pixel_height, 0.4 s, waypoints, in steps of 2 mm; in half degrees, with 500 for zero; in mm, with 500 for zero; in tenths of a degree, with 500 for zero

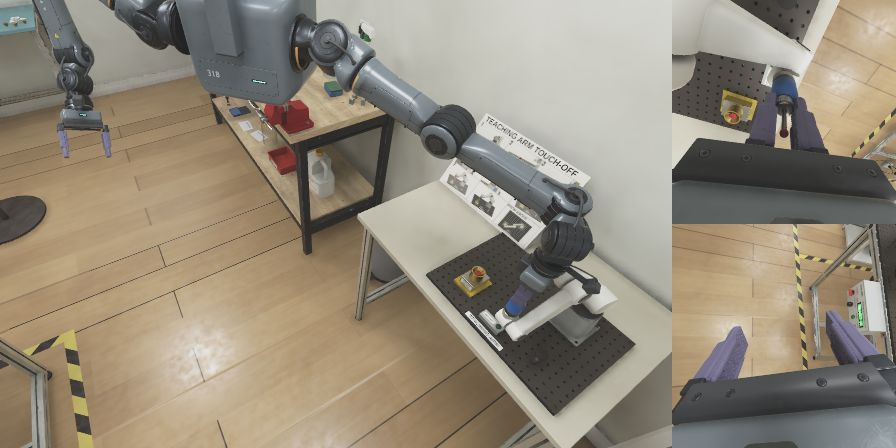R -730 662 875, 14 72 -68, -72 -40 -57, 94. L 454 731 441, 0 100 1, -75 0 -66, 21. Base. Camera 1752, 1 74 67, 100 -2 0

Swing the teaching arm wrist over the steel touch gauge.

R087152545 L521296510500501500512
